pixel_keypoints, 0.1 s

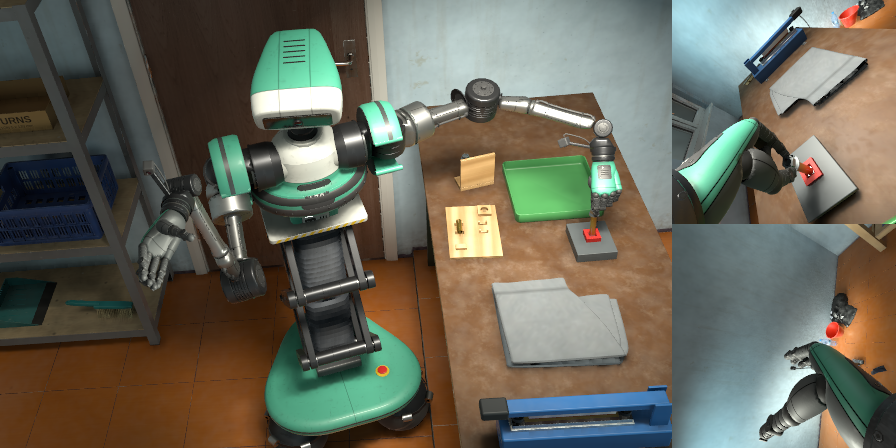R -327 65 1491, 45 42 -79, -73 68 -6, 96, tips 15 -12 123, 21 106 124, 4 106 125, -13 107 122, -28 104 102. L 708 -39 2099, 11 74 66, 9 -67 74, 7, tips 16 -31 125, 16 -59 126, 6 -45 63, -10 -42 56, -22 -42 51. Base. Camera 1574, -10 -74 -67

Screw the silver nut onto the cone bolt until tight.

R316509500t500500500 L761426501756474499756481502t500488497i502512496m500500500r500500500l501501500 B500500500
